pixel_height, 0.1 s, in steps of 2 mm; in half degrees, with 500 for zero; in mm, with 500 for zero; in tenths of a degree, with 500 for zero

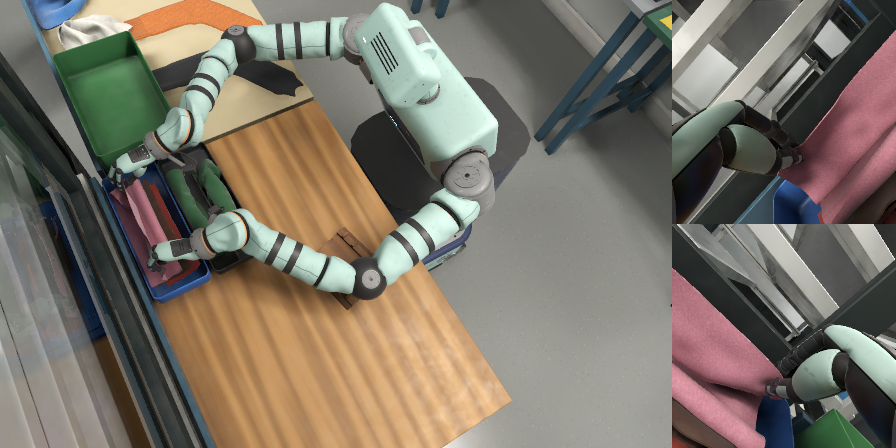R -397 1065 551, -45 86 -25, -75 -51 -42, 0, tips 13 33 105, 18 42 105, 4 42 105. L -292 1063 363, -50 85 -18, 80 53 28, 0, tips 17 -37 104, 20 -44 106, 4 -38 104. Base. Camera 1938, 8 91 40, 100 -8 0

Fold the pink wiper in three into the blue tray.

R124184434500500499500t503525489i498485493m500491496 L159264436501500499500t498479490i497515493m500503498
